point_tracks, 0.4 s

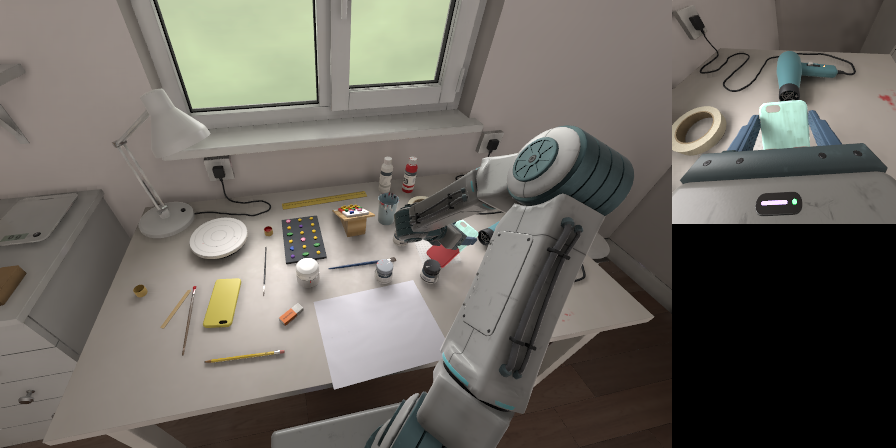R 348 22 831, 78 9 61, 45 60 -66, 69. Base. Head -11 42. Camera 1421, 0 -74 -67
0: (435.3, 227.1, 0.757)
1: (449.0, 221.2, 0.861)
2: (472.3, 241.0, 0.802)
base: (0.000, 0.000, 0.000)
head: (-0.197, 0.740)

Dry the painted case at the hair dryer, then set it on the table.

0: (435.5, 227.1, 0.757)
1: (446.4, 220.1, 0.863)
2: (470.3, 237.9, 0.810)
